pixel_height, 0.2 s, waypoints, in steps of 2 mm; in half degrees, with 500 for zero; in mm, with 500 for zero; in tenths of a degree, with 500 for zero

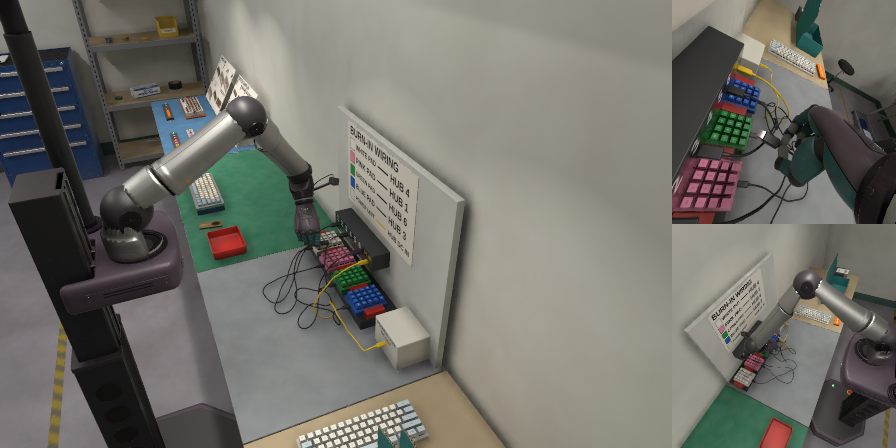R -75 867 1225, 11 99 5, 11 4 -99, 0, tips 18 36 107, 19 50 108, 7 45 63, -10 43 55, -22 42 50. Base. Camera 1838, -1 54 84, 100 2 0

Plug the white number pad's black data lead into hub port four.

R318245485499497500500t501511494i502490493m500500500r500500500l501499501
